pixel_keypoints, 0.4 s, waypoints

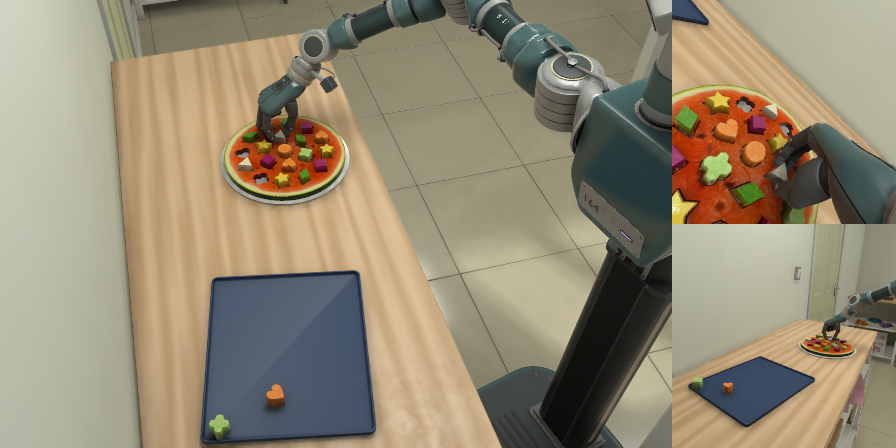R -126 -202 1579, -1 68 73, -93 27 -26, 12, tips 14 33 124, 24 61 125, 6 60 125, -10 43 56, -22 41 51. Base. Camera 1067, 0 -67 -74

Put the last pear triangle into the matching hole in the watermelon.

R440299500452361501435367500t500497500i500502500m500502500r500499500l500500500
